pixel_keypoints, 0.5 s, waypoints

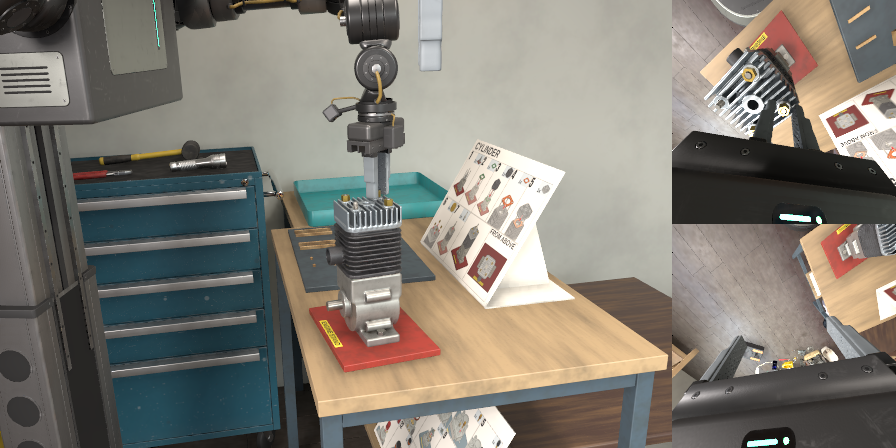R 99 -179 656, 4 96 29, 12 -29 95, 110. L 73 -61 1082, 4 96 29, 61 -25 75, 23. Base. Camera 518, -4 -96 -29

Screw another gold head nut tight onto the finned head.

R592104500593253500590247500 L539345499545445494535450504 B500500500
